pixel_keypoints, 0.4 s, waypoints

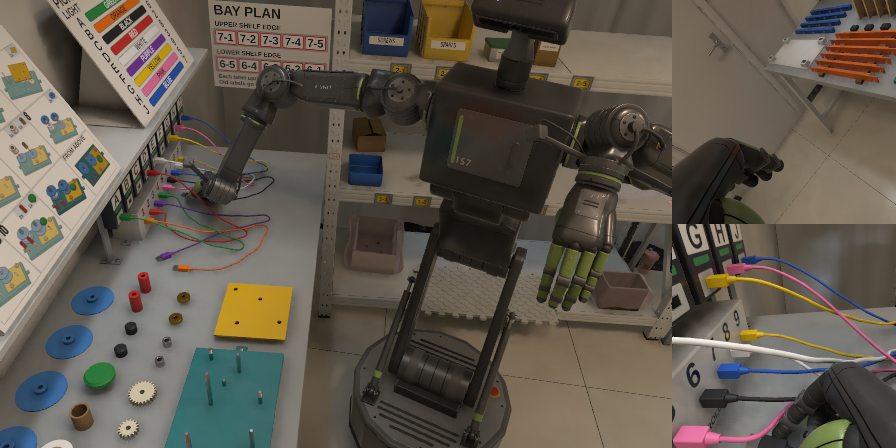R -415 -86 1541, -71 40 58, 24 -64 73, 1, tips 18 34 124, 16 58 125, 6 44 72, -10 40 64, -21 39 58. L 324 72 799, -6 80 60, 44 -52 73, 96, tips 15 12 123, 21 -106 124, 4 -106 125, -13 -107 122, -28 -104 102. Base. Camera 889, 6 -80 -60

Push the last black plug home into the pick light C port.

R382426500356457502359453498t500526489i504474488m500500496r500500495l501501497 L741473500720538500709606500 B500500500
